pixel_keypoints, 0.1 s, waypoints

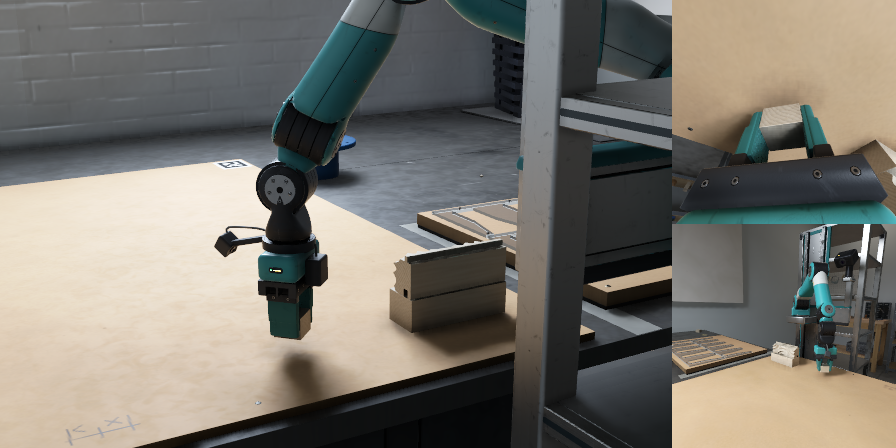R -59 129 1203, 1 96 28, 31 -27 91, 39. Camera 481, -1 -96 -28

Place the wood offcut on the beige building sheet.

R453527503449664507462644499
